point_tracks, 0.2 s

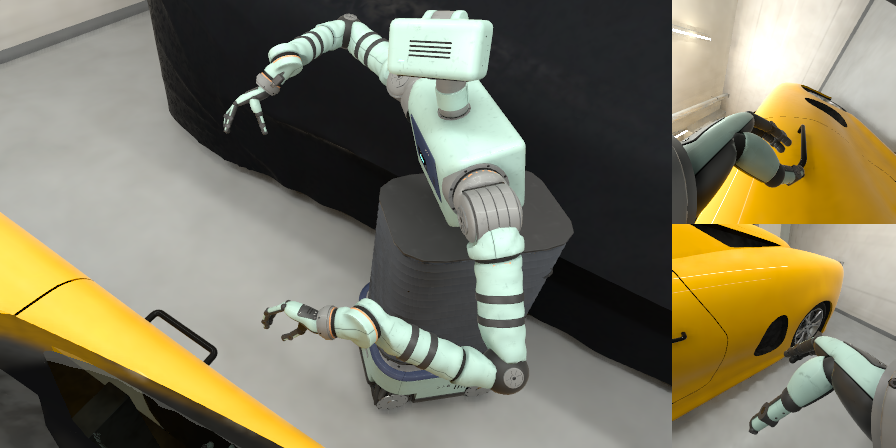R -234 -243 1223, -5 98 21, -99 -7 7, 81, tips 13 -10 103, 18 89 104, 3 90 105. L -121 219 979, -62 59 51, 72 69 8, 30, tips 13 -18 104, 18 -61 106, 4 -61 105. Camera 1608, 5 -70 -72
0: (245.2, 80.9, 1.197)
1: (263.8, 130.1, 1.219)
2: (225.8, 128.0, 1.226)
3: (0.013, -0.010, 0.103)
4: (0.018, 0.089, 0.104)
5: (0.003, 0.090, 0.105)
10: (311.3, 298.8, 0.918)
11: (285.7, 336.5, 0.981)
12: (268.0, 320.3, 0.977)
13: (0.013, -0.018, 0.104)
14: (0.018, -0.061, 0.106)
15: (0.004, -0.061, 0.105)

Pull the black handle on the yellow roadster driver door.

0: (245.6, 75.3, 1.207)
1: (262.8, 124.7, 1.233)
2: (225.5, 121.3, 1.243)
10: (292.3, 286.7, 0.932)
11: (267.9, 330.4, 0.981)
12: (252.3, 312.0, 0.990)
13: (0.013, -0.018, 0.105)
14: (0.018, -0.062, 0.105)
